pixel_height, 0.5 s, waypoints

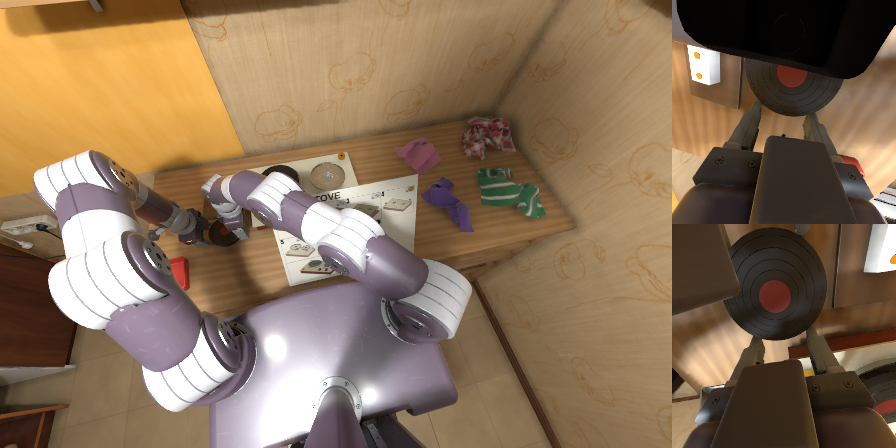R -312 774 403, -3 100 3, -22 -3 97, 61. L -427 772 374, 2 98 20, 23 19 -95, 61. Base. Camera 828, 0 88 47, 100 0 0

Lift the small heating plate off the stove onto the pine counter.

R240227053500499503499 L208233053500500498499 B500500500
